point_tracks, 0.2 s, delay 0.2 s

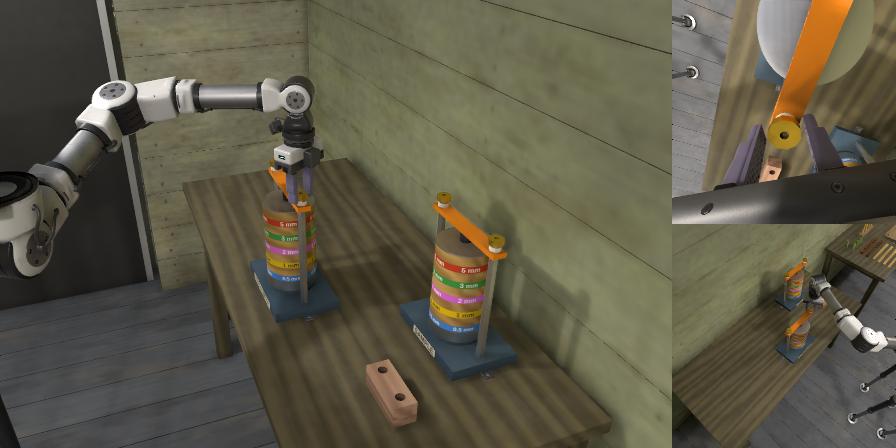R -78 -65 1344, 0 87 49, 60 -39 70, 40. Base. Camera 1673, 0 -87 -49
0: (298.1, 142.0, 1.286)
1: (290.8, 198.2, 1.323)
2: (308.3, 188.5, 1.365)
base: (0.000, 0.000, 0.000)

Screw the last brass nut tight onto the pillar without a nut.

0: (298.1, 142.0, 1.286)
1: (296.8, 194.9, 1.337)
2: (302.6, 191.6, 1.351)
